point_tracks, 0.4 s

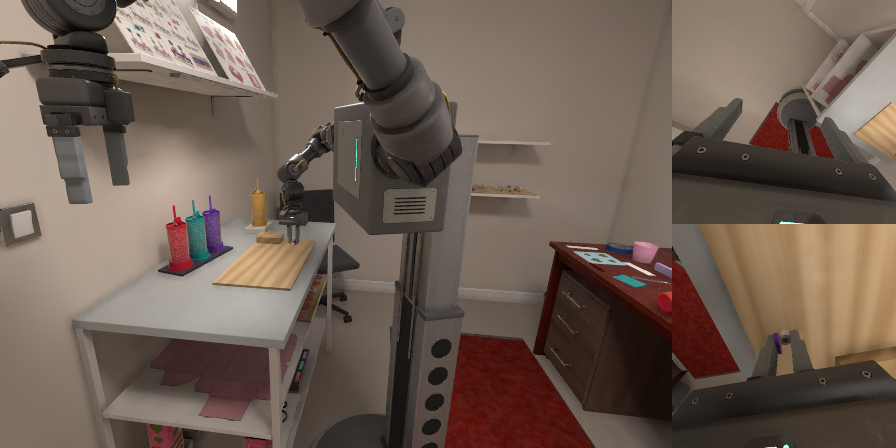R -177 69 1406, -2 96 28, -99 -5 10, 19. L -302 -52 434, -2 96 28, -22 -28 93, 110. Base. Camera 1380, 2 -96 -28
0: (292.2, 211.8, 1.372)
1: (297.3, 239.8, 1.404)
2: (288.2, 239.3, 1.408)
10: (83.4, 82.9, 0.400)
11: (120.4, 175.5, 0.495)
12: (76.3, 192.9, 0.373)
base: (0.000, 0.000, 0.000)

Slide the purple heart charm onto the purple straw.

0: (276.9, 197.8, 1.319)
1: (280.1, 227.2, 1.352)
2: (275.4, 226.8, 1.355)
10: (83.6, 82.7, 0.399)
11: (120.6, 175.4, 0.494)
12: (76.4, 192.9, 0.373)
